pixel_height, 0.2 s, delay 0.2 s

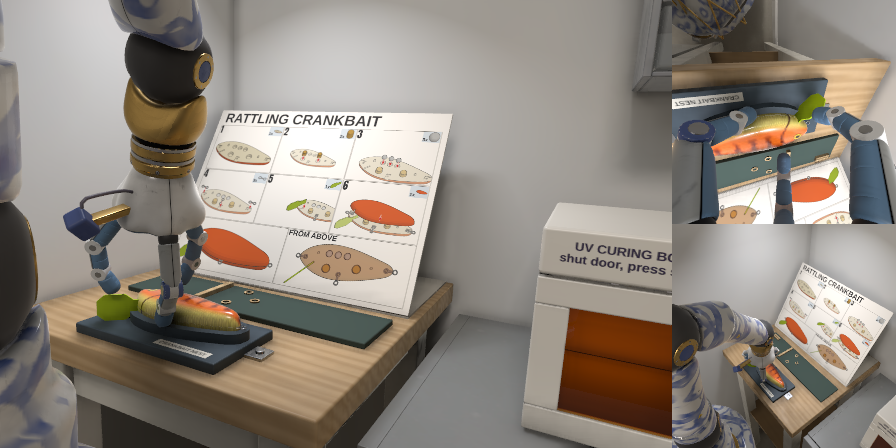R -197 177 531, -19 94 29, -51 -34 79, 72, tips 0 -44 147, 38 23 147, -38 22 147. Camera 229, 1 18 98, 100 -4 0

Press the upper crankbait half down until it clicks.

R151289051501500501499t500500500i500500500m500500500
